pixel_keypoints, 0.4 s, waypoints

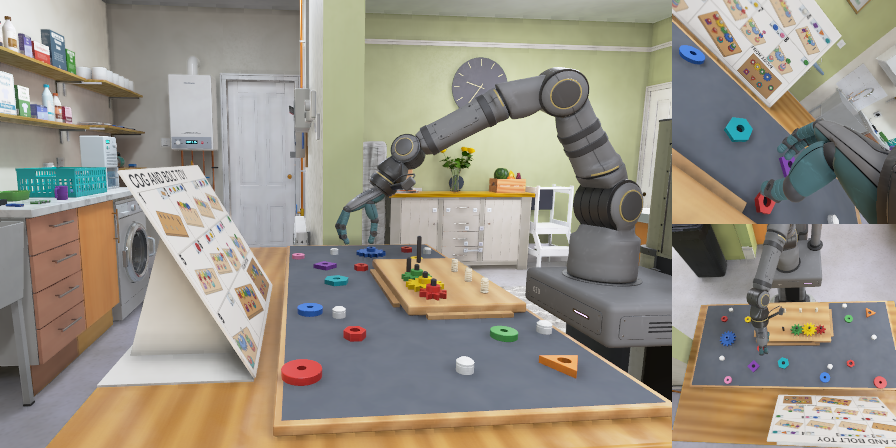R 49 32 979, 0 99 14, -100 0 -1, 40, tips 12 13 105, 18 65 106, 3 66 105. Base. Camera 265, 1 -99 -14

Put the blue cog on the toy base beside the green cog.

R531440664542509664517510660t500500500i500500500m500500500 B500500500
